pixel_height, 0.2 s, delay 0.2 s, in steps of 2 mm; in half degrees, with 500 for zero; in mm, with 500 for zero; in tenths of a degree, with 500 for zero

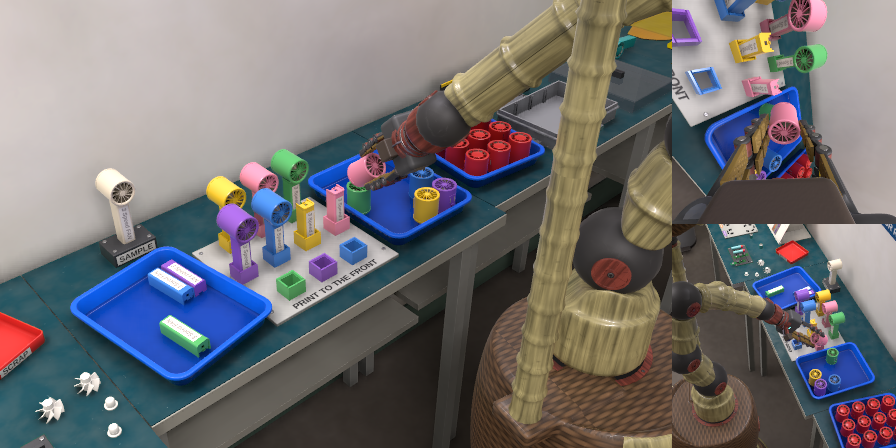R 60 712 1185, -33 68 65, -34 -73 59, 47. Base. Camera 1660, -1 58 82, 100 1 0

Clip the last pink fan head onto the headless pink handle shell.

R361163477485539569491 B500500500
